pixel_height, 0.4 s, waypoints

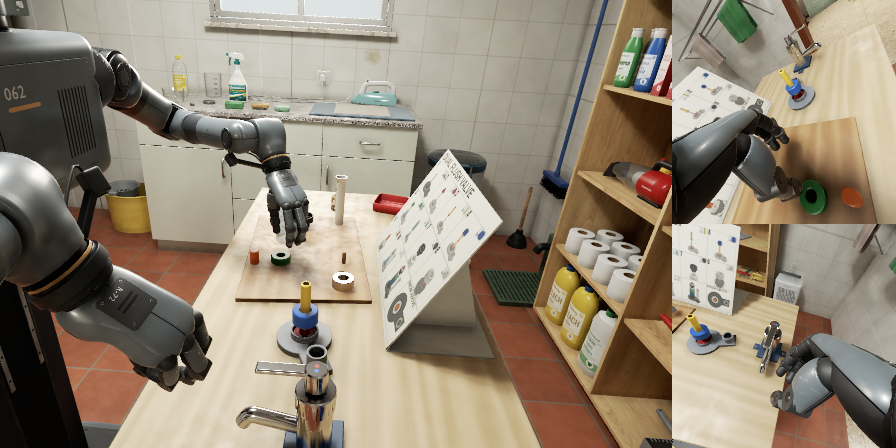R -164 330 356, -13 92 37, 96 21 -19, 22, tips 17 28 124, 25 66 125, 6 66 125, -13 40 67. L -91 419 840, 1 100 0, -60 1 80, 55, tips 16 -11 124, 27 -82 125, 6 -83 125, -13 -40 66. Base. Camera 520, 2 42 91, 100 -5 0

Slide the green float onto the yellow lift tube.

R167355189500500500501t500500500i500501500m500500500r500500500 L281240062501483500501t500500500i500500500m500500500r500500499 B500500500
